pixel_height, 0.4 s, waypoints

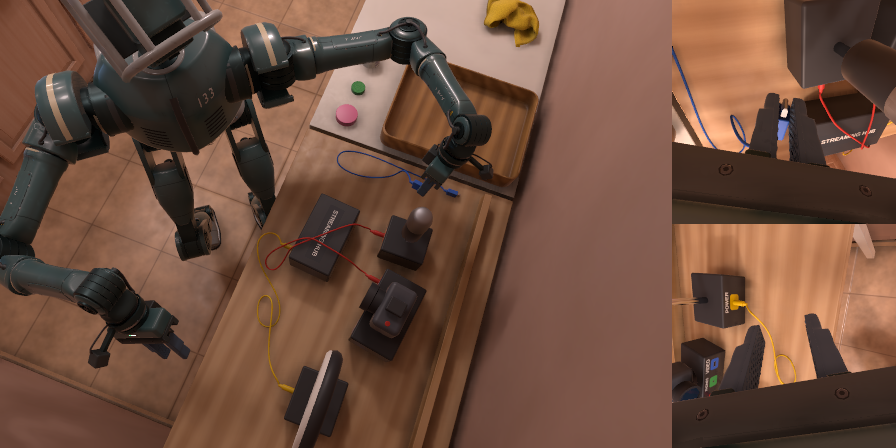R -264 953 61, 39 82 -41, -90 44 2, 38. L 265 1004 440, -25 95 -20, -57 -31 -76, 11. Base. Camera 1171, 5 94 33, 100 -5 0

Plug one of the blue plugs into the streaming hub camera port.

R231301239484470492500 L379201230464529517489 B500500500
